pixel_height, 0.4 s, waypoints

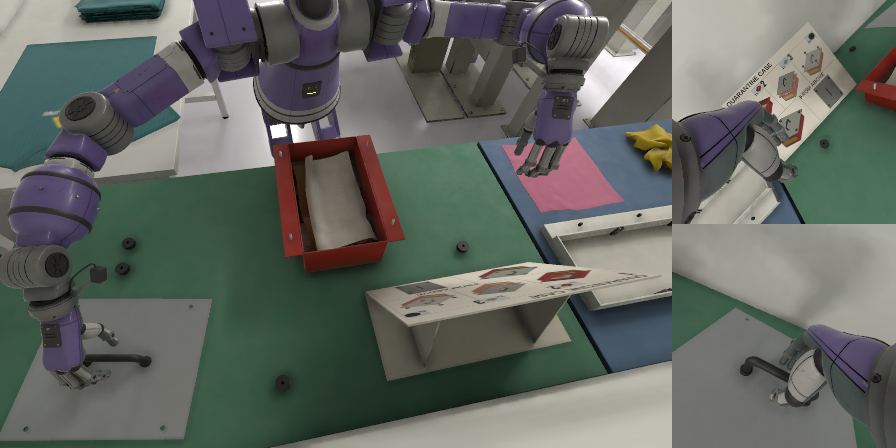R -430 686 121, 14 99 0, 1 0 -100, 41, tips 15 19 124, 21 75 126, 4 75 125, -13 76 122. L 398 491 476, 0 100 0, 10 0 99, 40, tips 15 -19 125, 21 -74 125, 4 -75 125, -12 -75 121. Base. Camera 731, 2 84 54, 100 -2 0

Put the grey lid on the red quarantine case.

R109357034500500500501t500500500i500500500m500500501r500500500 L521159241500500500501t500501499i500500500m500500500r500500500 B500500500
